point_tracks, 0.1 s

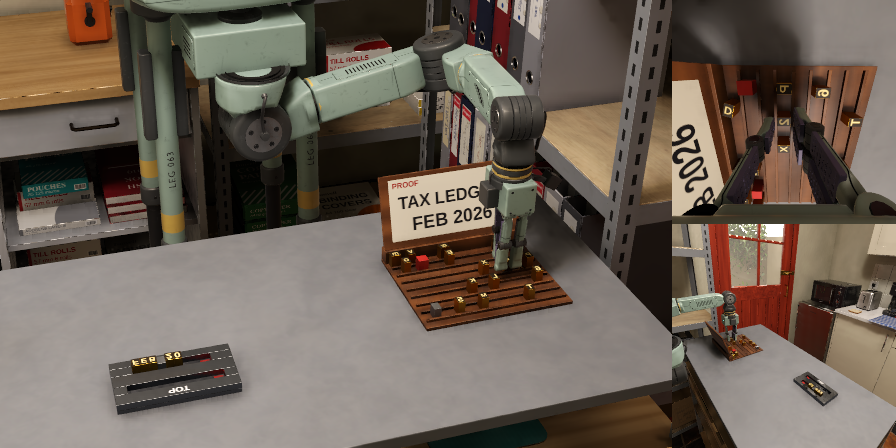R 276 49 1795, 0 86 51, 30 49 -82, 23. Base. Camera 998, 0 -86 -51
0: (508.9, 188.8, 1.734)
1: (497.2, 246.1, 1.813)
2: (508.5, 259.4, 1.777)
base: (0.000, 0.000, 0.000)

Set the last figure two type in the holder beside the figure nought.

0: (508.9, 188.9, 1.734)
1: (498.6, 247.8, 1.809)
2: (507.0, 257.8, 1.782)
